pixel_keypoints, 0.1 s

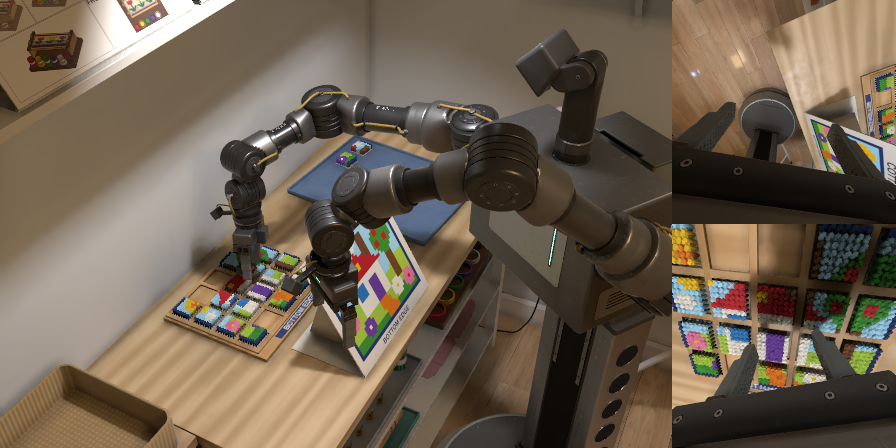R -206 104 1913, 2 87 49, 19 -49 85, 65. L -5 171 1399, 3 79 61, -45 -54 71, 110. Base. Camera 1330, -3 -79 -61

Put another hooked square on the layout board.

R425483514418559517439535511 L494566500480608500513676500 B500500500
